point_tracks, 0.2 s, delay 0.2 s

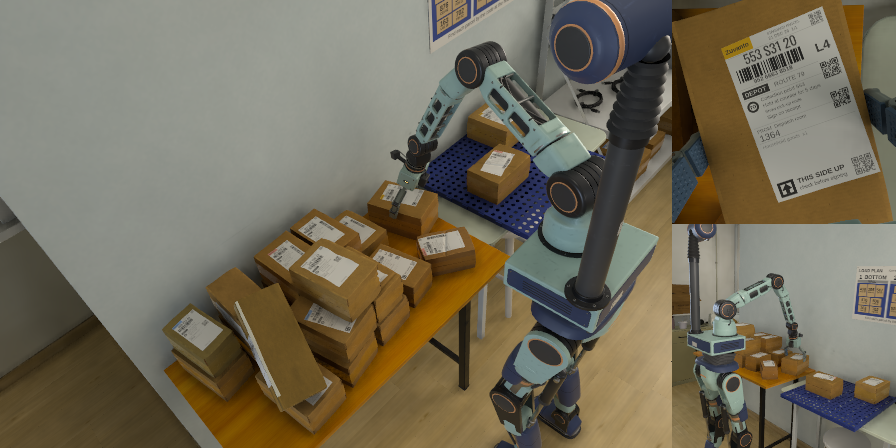R 225 -71 1768, -10 59 80, 53 -65 55, 135. Base. Camera 2027, -16 -71 -68
0: (409.7, 178.3, 1.672)
1: (391.1, 216.7, 1.726)
2: (412.2, 187.8, 1.811)
base: (0.000, 0.000, 0.000)

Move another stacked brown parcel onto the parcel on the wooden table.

0: (409.5, 177.2, 1.669)
1: (390.6, 215.9, 1.722)
2: (412.3, 186.4, 1.808)
